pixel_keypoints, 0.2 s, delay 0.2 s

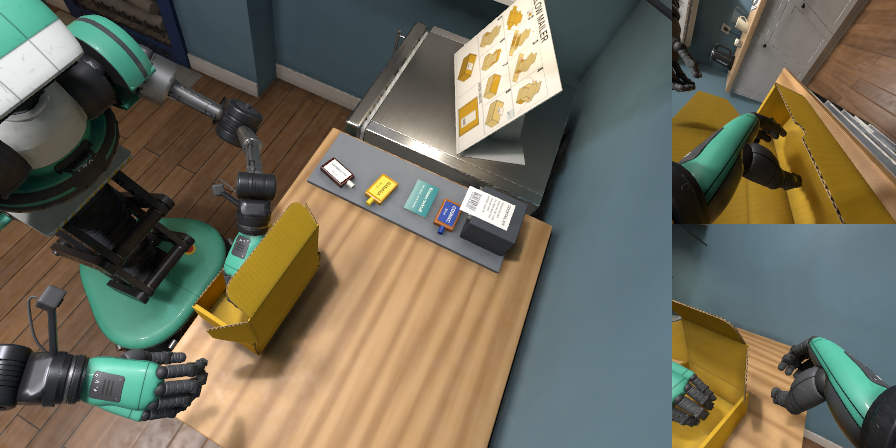R -224 210 614, 44 11 89, 88 17 -45, 28, tips 15 25 124, 21 68 125, 4 68 125, -12 69 122, -28 71 109. L -173 124 856, 21 63 75, 51 -73 46, 68, tips 15 -10 127, 21 -90 127, 4 -95 126, -13 -96 122, -28 -97 106. Base. Camera 1724, 6 -48 -87

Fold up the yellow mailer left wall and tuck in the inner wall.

R280732502341696503365714500t500500500i500500500m500500500l500500500 L390505461428532467400586464t500506498i500501498m500506500r500505500l500508503 B500500500
